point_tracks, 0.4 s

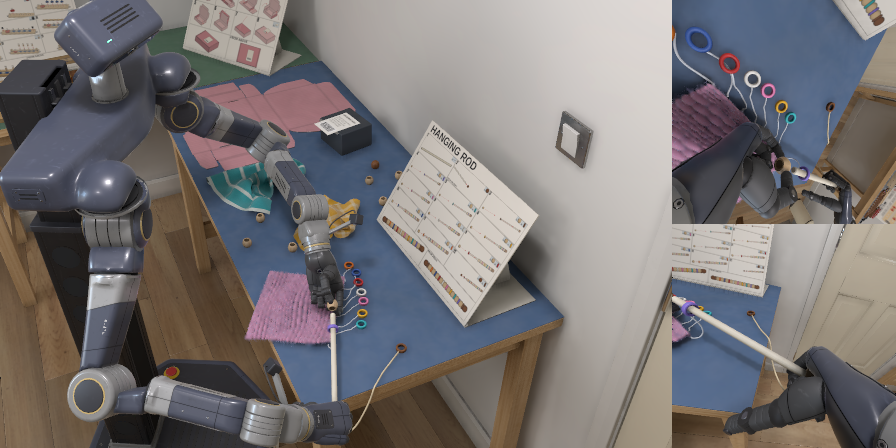R -10 388 1388, 2 43 90, 98 -18 7, 36, tips 60 -13 115, 21 42 62, 5 33 87, -10 37 59, -15 24 69. L -9 184 1535, 1 69 -73, -30 -69 -66, 9, tips 18 -30 107, 18 -63 108, 6 -45 64, -10 -42 57, -21 -41 52. Base. Camera 1953, -2 -78 -63
0: (328.5, 409.6, 1.280)
1: (316.0, 424.6, 1.386)
2: (344.1, 419.0, 1.390)
3: (0.060, -0.013, 0.115)
4: (0.021, 0.042, 0.062)
5: (0.005, 0.033, 0.087)
6: (-0.010, 0.037, 0.059)
7: (-0.015, 0.024, 0.069)
10: (330.7, 267.4, 1.622)
11: (328.7, 304.0, 1.525)
12: (332.9, 312.3, 1.544)
13: (0.018, -0.030, 0.107)
14: (0.018, -0.063, 0.108)
15: (0.006, -0.045, 0.064)
16: (-0.010, -0.042, 0.057)
17: (-0.021, -0.041, 0.052)
base: (0.000, 0.000, 0.000)

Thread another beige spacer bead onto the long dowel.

0: (328.5, 409.4, 1.280)
1: (316.1, 424.4, 1.386)
2: (344.1, 418.9, 1.390)
3: (0.060, -0.013, 0.116)
5: (0.005, 0.033, 0.088)
6: (-0.011, 0.040, 0.057)
7: (-0.013, 0.024, 0.068)
10: (330.6, 268.4, 1.622)
11: (329.9, 305.8, 1.527)
12: (332.7, 311.5, 1.540)
13: (0.017, -0.032, 0.105)
14: (0.018, -0.059, 0.107)
16: (-0.010, -0.042, 0.058)
